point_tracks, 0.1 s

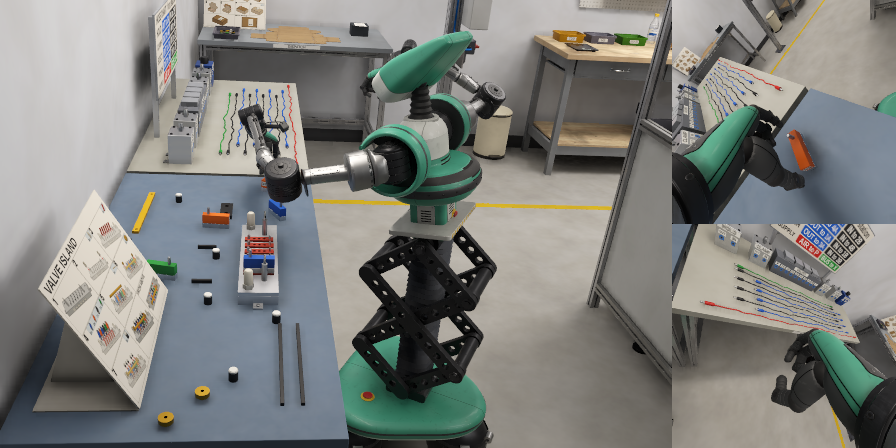R 140 -455 2501, -8 90 43, -90 -25 37, 12, tips 17 27 106, 17 66 108, 6 43 74, -10 40 66, -21 40 59. L -220 -191 2229, -7 90 43, -33 39 -86, 59, tips 15 4 124, 15 -97 125, 6 -43 74, -10 -41 65, -21 -39 59. Base. Camera 897, 7 -90 -44
0: (376.6, 65.3, 2.450)
1: (377.4, 99.0, 2.495)
2: (369.3, 97.4, 2.507)
3: (0.017, 0.027, 0.106)
4: (0.017, 0.066, 0.108)
5: (0.006, 0.043, 0.074)
6: (-0.010, 0.040, 0.066)
7: (-0.021, 0.040, 0.059)
10: (268.2, 129.0, 2.177)
11: (262.2, 168.3, 2.195)
12: (272.3, 160.6, 2.263)
13: (0.015, 0.004, 0.124)
14: (0.015, -0.097, 0.125)
15: (0.006, -0.043, 0.074)
16: (-0.010, -0.041, 0.065)
17: (-0.021, -0.039, 0.059)
base: (0.000, 0.000, 0.000)

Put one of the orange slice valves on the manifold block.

0: (376.7, 65.3, 2.450)
1: (377.4, 99.0, 2.494)
2: (369.2, 97.4, 2.506)
3: (0.017, 0.028, 0.106)
4: (0.017, 0.066, 0.107)
6: (-0.010, 0.039, 0.066)
7: (-0.021, 0.040, 0.060)
10: (268.2, 129.5, 2.181)
11: (261.8, 168.6, 2.199)
12: (272.1, 160.9, 2.267)
